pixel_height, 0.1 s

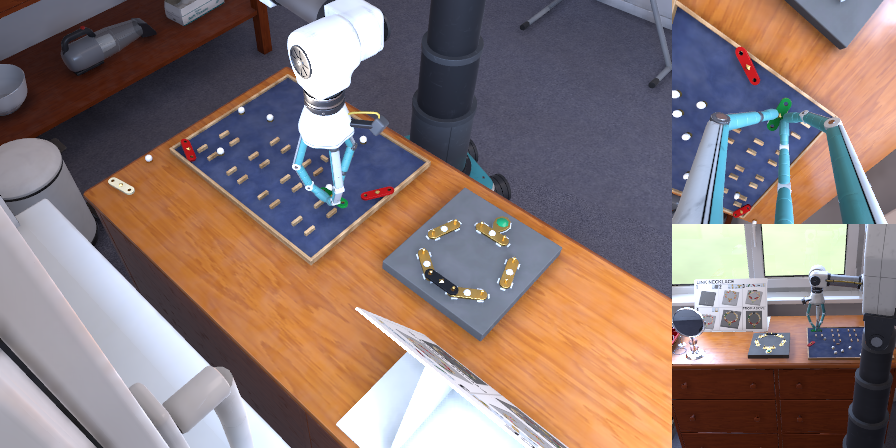R -32 779 693, 0 100 -1, -64 0 -77, 5, tips 0 -17 199, 3 3 199, -5 3 199. Base. Camera 837, -2 78 63, 100 3 0

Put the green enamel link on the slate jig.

R356203074501475500502t500511497i485490493m514492494 B500500500
